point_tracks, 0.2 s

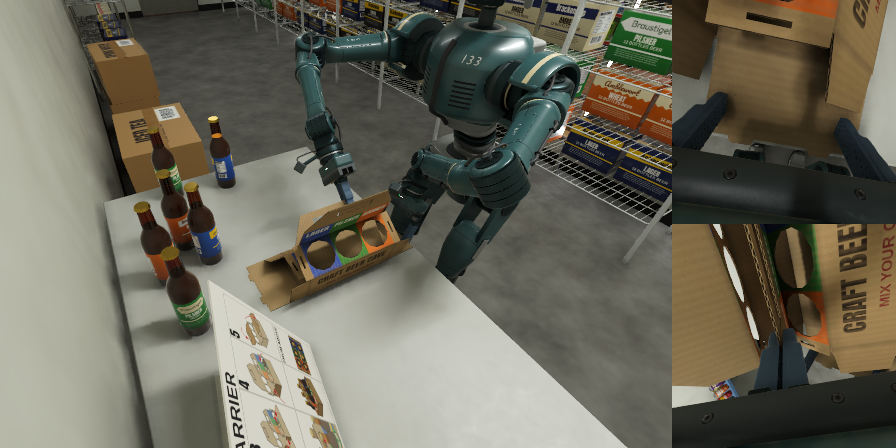R 35 -43 928, 36 93 0, -37 14 92, 1. L 148 17 1040, -39 82 42, -50 -57 65, 108. Base. Camera 1507, 1 -76 -65
0: (332.1, 160.1, 0.929)
1: (351.1, 204.7, 0.919)
2: (347.6, 206.3, 0.938)
10: (408.9, 191.9, 0.990)
11: (375.3, 216.3, 1.082)
12: (402.9, 243.0, 0.999)
base: (0.000, 0.000, 0.000)

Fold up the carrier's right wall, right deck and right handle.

0: (333.9, 156.5, 0.909)
1: (350.8, 203.4, 0.915)
2: (347.1, 203.9, 0.934)
10: (408.4, 194.4, 0.994)
11: (375.4, 218.4, 1.087)
12: (402.7, 245.3, 1.003)
